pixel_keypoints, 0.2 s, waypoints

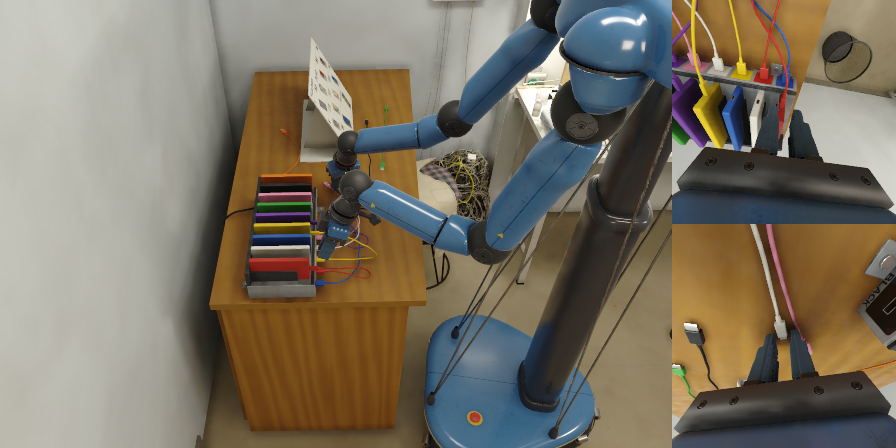R 9 -130 1823, -14 47 87, -90 31 -31, 20. L -29 68 1413, -34 69 64, 1 68 -73, 18. Base. Camera 1915, -1 -73 -68

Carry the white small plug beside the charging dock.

R507410501505439499499442502 L504489500 B500500500
